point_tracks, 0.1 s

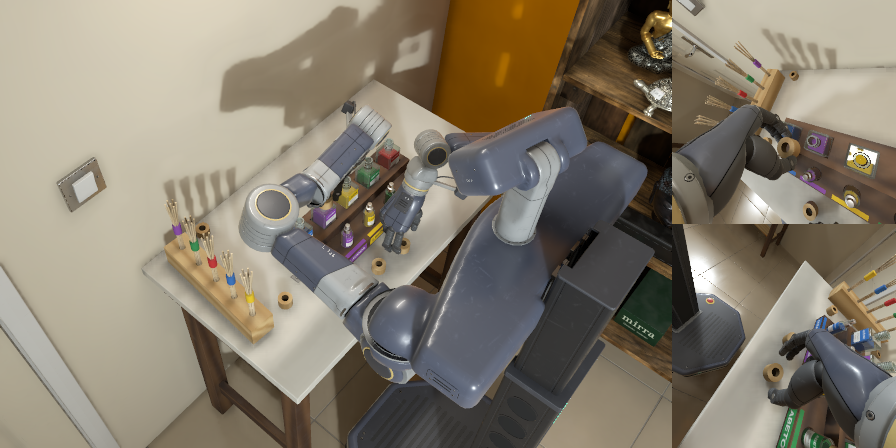R 159 31 1646, 8 51 86, -65 68 -35, 56, tips 15 12 124, 24 82 126, 7 82 125, -10 41 66, -22 39 60. L -24 -56 1543, 12 58 81, 98 -19 -1, 26, tips 15 -25 124, 24 -66 125, 6 -66 125, -10 -43 56, -22 -42 51. Base. Camera 1382, 1 -60 -80
0: (404.0, 209.0, 1.543)
1: (413.6, 225.1, 1.659)
2: (393.5, 247.5, 1.633)
3: (0.015, 0.012, 0.124)
4: (0.024, 0.082, 0.126)
5: (0.007, 0.082, 0.125)
6: (-0.010, 0.041, 0.066)
7: (-0.022, 0.039, 0.060)
10: (315.7, 161.1, 1.447)
11: (334.1, 195.0, 1.543)
12: (313.5, 199.0, 1.544)
13: (0.015, -0.025, 0.124)
14: (0.024, -0.066, 0.125)
15: (0.006, -0.066, 0.125)
16: (-0.010, -0.043, 0.056)
17: (-0.022, -0.042, 0.051)
base: (0.000, 0.000, 0.000)

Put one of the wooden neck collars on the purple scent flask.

0: (403.9, 208.8, 1.543)
1: (413.5, 224.9, 1.659)
2: (393.5, 247.4, 1.633)
3: (0.015, 0.011, 0.124)
4: (0.024, 0.081, 0.126)
7: (-0.021, 0.039, 0.060)
10: (314.6, 156.6, 1.469)
11: (329.2, 189.1, 1.568)
12: (315.9, 193.4, 1.566)
13: (0.016, -0.037, 0.121)
14: (0.023, -0.059, 0.124)
15: (0.006, -0.061, 0.123)
17: (-0.021, -0.041, 0.051)
